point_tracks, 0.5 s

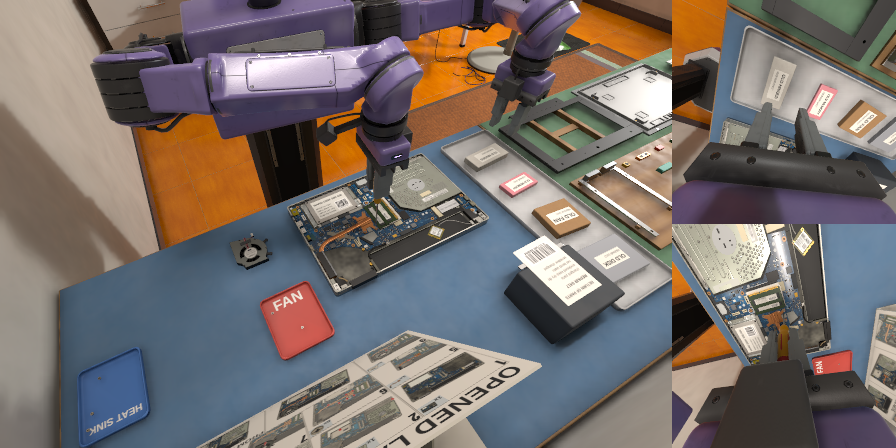R 76 -68 625, 4 62 79, 37 72 -59, 16. L 365 -217 750, 4 62 79, 64 59 -49, 34. Base. Camera 1390, -4 -62 -78
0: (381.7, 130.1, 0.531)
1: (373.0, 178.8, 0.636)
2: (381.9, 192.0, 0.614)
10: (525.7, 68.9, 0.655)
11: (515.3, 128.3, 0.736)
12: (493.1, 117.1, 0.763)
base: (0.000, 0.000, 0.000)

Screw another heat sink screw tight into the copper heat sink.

0: (383.0, 130.3, 0.530)
1: (372.7, 186.8, 0.623)
2: (383.7, 184.8, 0.625)
10: (525.7, 68.9, 0.655)
11: (515.3, 128.3, 0.736)
12: (493.1, 117.2, 0.763)
